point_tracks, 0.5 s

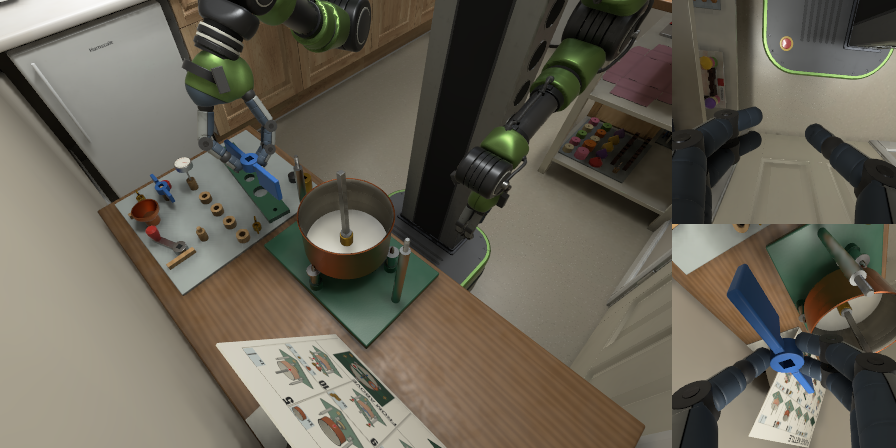R -134 -99 553, 22 85 47, 92 -34 20, 20, tips 0 -18 144, 12 18 146, -12 19 146. L 325 2 862, 4 60 80, 72 -57 39, 36, tips 0 27 146, 12 -26 147, -12 -26 147. Base. Camera 1429, -4 -60 -80
0: (217.2, 75.0, 0.497)
1: (233.9, 161.7, 0.549)
2: (259.0, 153.7, 0.557)
3: (0.000, -0.018, 0.144)
4: (0.012, 0.018, 0.146)
5: (-0.012, 0.019, 0.146)
10: (487.3, 189.5, 0.766)
11: (479.3, 217.0, 0.873)
12: (465.7, 230.6, 0.851)
13: (0.000, 0.027, 0.146)
14: (0.012, -0.026, 0.147)
15: (-0.012, -0.026, 0.147)
base: (0.000, 0.000, 0.000)

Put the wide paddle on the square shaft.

0: (301.0, 57.3, 0.453)
1: (317.5, 151.6, 0.507)
2: (333.5, 146.0, 0.511)
3: (0.000, -0.006, 0.140)
4: (0.012, 0.009, 0.143)
5: (-0.012, 0.008, 0.142)
10: (487.5, 189.5, 0.766)
11: (479.4, 217.0, 0.873)
12: (465.7, 230.6, 0.850)
13: (0.000, 0.027, 0.145)
